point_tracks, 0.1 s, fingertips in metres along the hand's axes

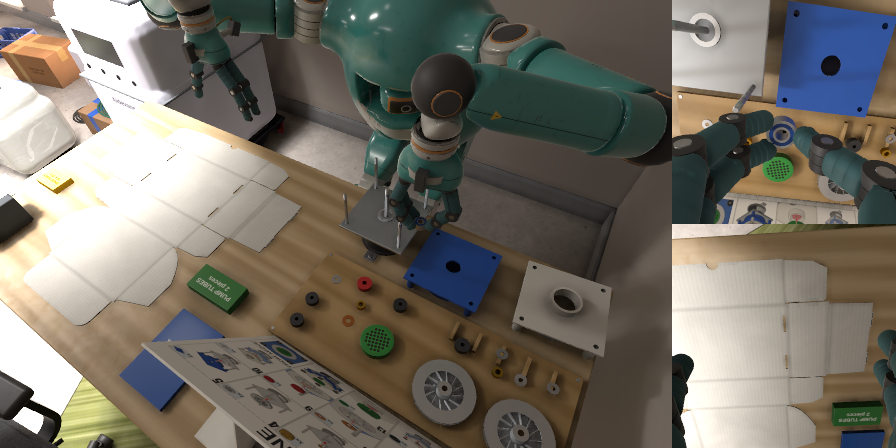R -226 -248 814, 7 64 76, 83 39 -40, 126, tips 0 -75 146, 12 74 147, -12 74 147. L 136 -6 642, 6 64 77, 87 34 -35, 12, tips 0 15 145, 12 -15 147, -12 -13 146. Base. Camera 1406, -7 -64 -77
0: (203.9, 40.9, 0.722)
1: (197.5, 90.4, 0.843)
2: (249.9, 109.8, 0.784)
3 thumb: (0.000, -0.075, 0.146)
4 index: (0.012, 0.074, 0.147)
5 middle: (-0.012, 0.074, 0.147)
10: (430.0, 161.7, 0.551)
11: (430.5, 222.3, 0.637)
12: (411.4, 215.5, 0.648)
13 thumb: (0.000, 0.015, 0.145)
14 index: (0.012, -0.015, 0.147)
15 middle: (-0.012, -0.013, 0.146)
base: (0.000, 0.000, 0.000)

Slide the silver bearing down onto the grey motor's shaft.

0: (203.8, 40.9, 0.722)
1: (197.5, 90.4, 0.843)
2: (249.8, 109.7, 0.784)
10: (410.9, 135.8, 0.574)
11: (411.0, 196.6, 0.662)
12: (399.9, 192.5, 0.670)
13 thumb: (0.000, 0.006, 0.142)
14 index: (0.012, -0.007, 0.144)
15 middle: (-0.012, -0.007, 0.144)
